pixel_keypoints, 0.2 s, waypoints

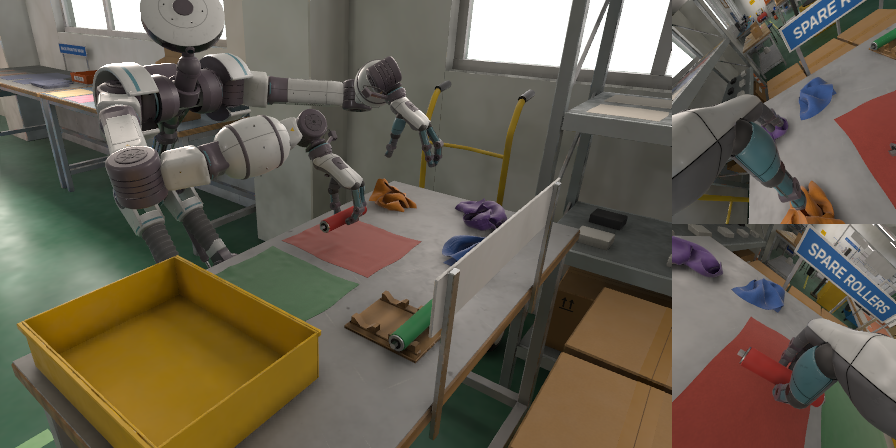R 27 -26 1324, -1 91 41, 76 27 -59, 30, tips 21 31 153, 30 81 155, 6 82 154. L 221 -200 1439, -1 91 42, -82 -25 51, 119, tips 22 14 152, 30 -130 154, 6 -130 154. Base. Camera 1465, 1 -91 -42

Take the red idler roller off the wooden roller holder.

R508444526503501522512507529t502523494i500484495m500494498 L576338500552392500594404499 B500500500
